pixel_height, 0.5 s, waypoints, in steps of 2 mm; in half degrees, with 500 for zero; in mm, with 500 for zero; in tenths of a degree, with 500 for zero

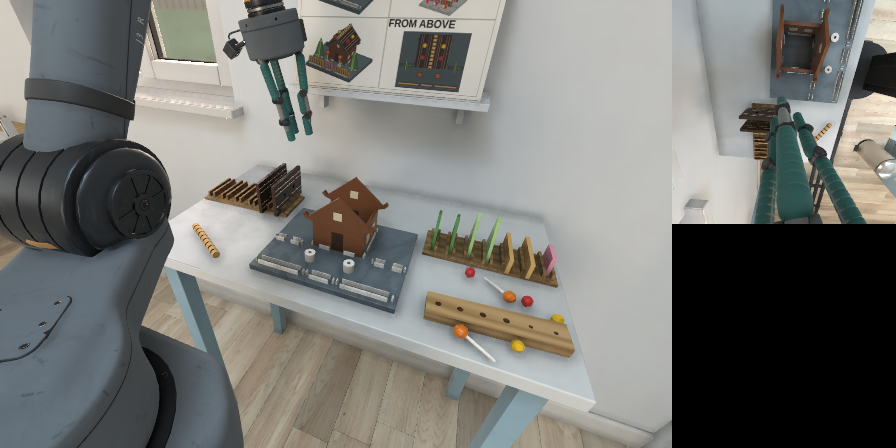R -76 191 623, 19 98 5, 43 -4 -90, 29. Base. Camera 1248, 1 56 83, 100 -1 0

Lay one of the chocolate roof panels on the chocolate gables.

R286137510498457506500 B500500500
